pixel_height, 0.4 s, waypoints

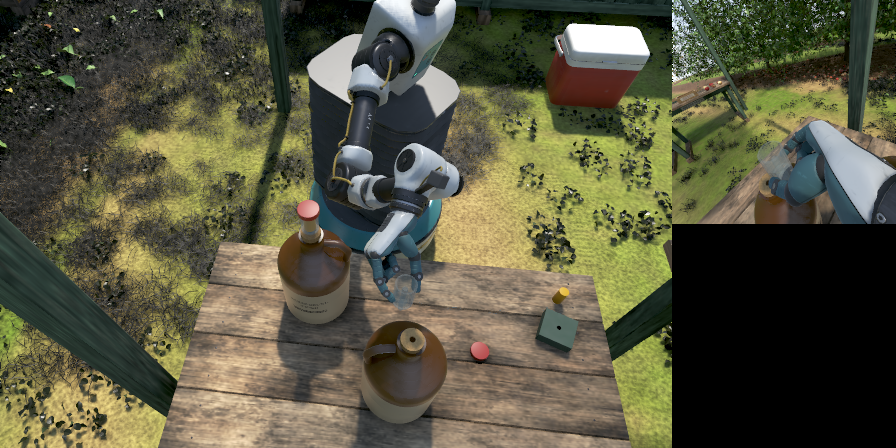R 105 725 358, 30 60 -74, -93 0 -37, 19, tips 16 22 124, 16 69 126, 7 45 63, -10 43 56, -22 42 51. Base. Camera 1125, -1 82 57, 100 1 0

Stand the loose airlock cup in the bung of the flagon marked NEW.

R410308396498500500485t502521494i502479494m500500500r500500500l501499501 B500500500
